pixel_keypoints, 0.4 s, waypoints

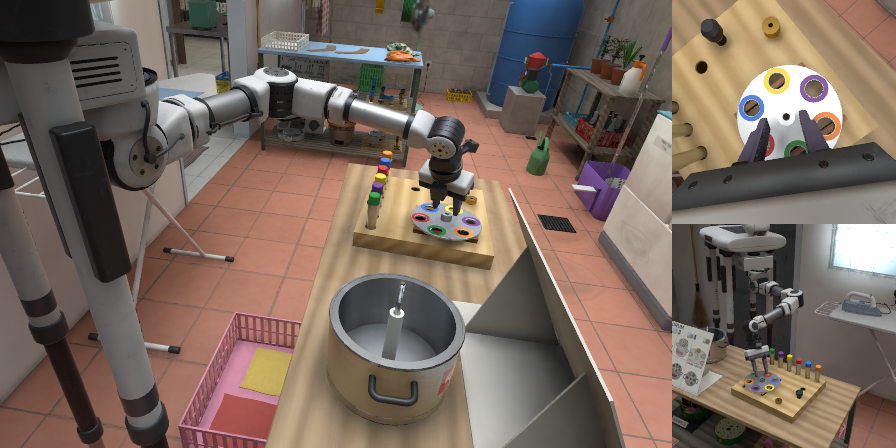R 263 -42 1008, 22 57 79, 80 36 -48, 42. Base. Camera 570, 7 -85 -52

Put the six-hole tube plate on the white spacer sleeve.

R609434516 B500500500
